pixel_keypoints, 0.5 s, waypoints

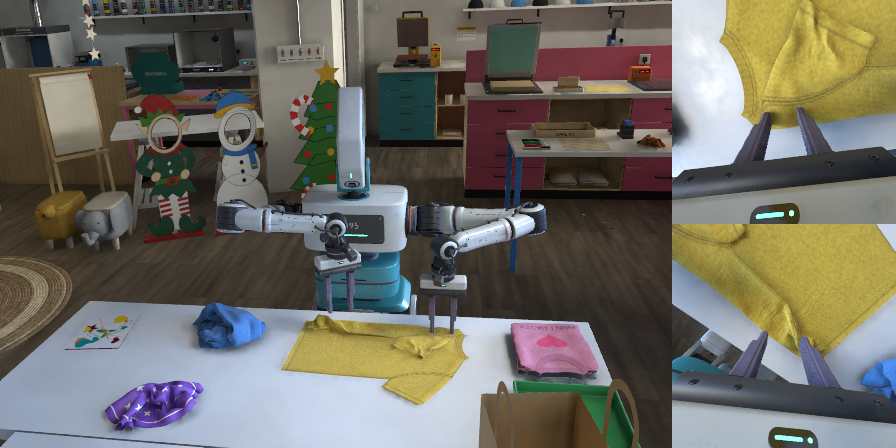R 12 245 1860, 5 93 36, -93 17 -32, 55. L 312 307 1831, 4 94 35, -98 -2 17, 45. Base. Camera 1725, -4 -93 -35

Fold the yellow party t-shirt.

R492562501501612505485622497 L605600501593654501615656501 B500500500
